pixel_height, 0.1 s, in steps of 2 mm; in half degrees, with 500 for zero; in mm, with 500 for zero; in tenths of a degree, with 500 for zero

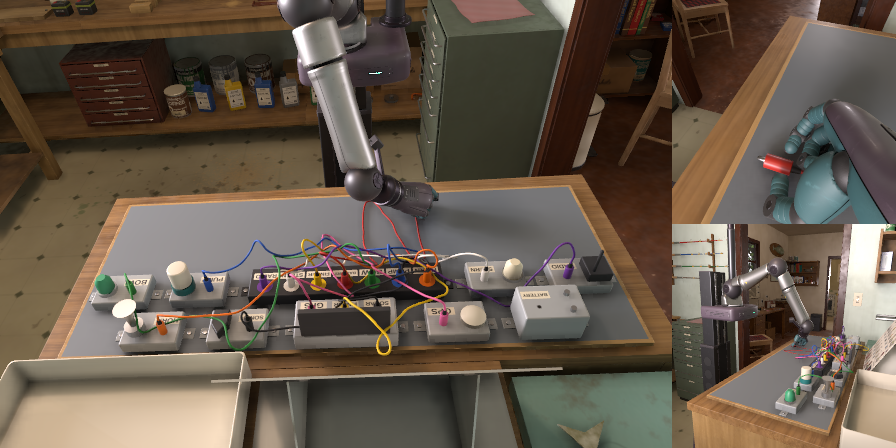R 133 788 907, 2 85 53, 100 -1 -2, 12, tips 17 28 106, 17 66 107, 7 44 74, -10 40 66, -21 39 60. Base. Camera 1708, -4 68 73, 100 6 0

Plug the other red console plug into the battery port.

R412206455500501499501t500500500i500500500m500500500r500500500l500500500 B500500500
